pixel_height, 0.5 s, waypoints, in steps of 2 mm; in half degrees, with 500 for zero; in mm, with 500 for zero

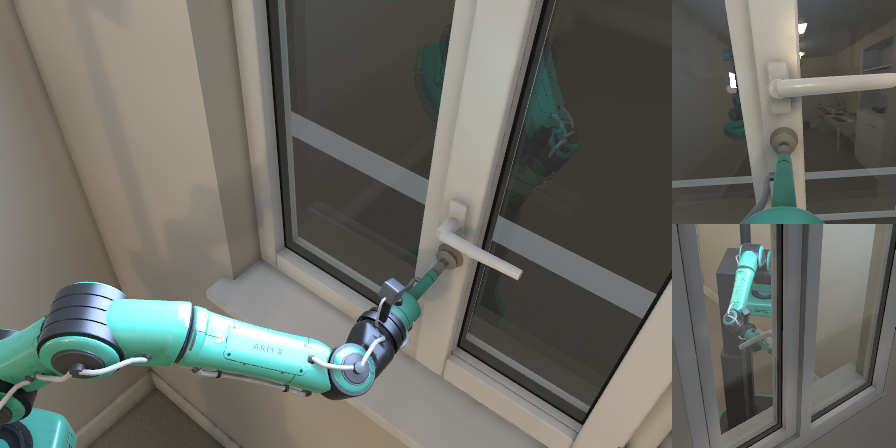R 186 711 649, 63 -1 78, 78 0 -63, 40. Camera 2130, 0 71 71, 100 -1 0

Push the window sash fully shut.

R458244710
